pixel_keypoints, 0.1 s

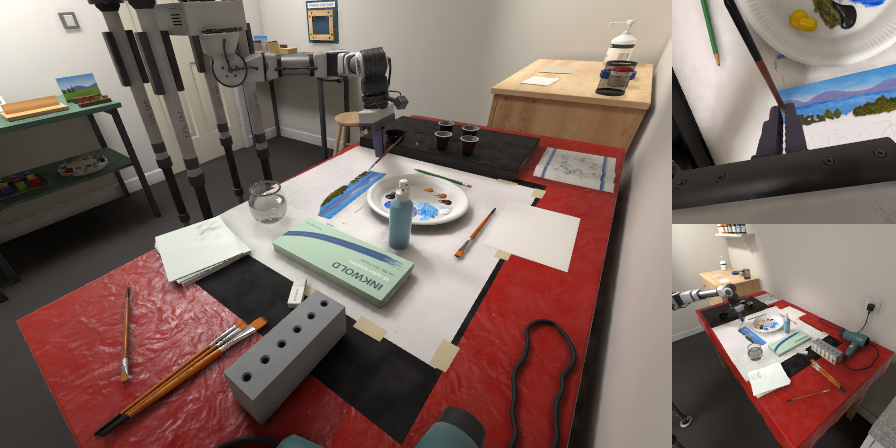R 124 -201 896, 16 87 47, -58 47 -66, 5. Base. Camera 417, -4 -82 -56

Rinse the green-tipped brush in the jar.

R535324513541388509538391515 B500500500
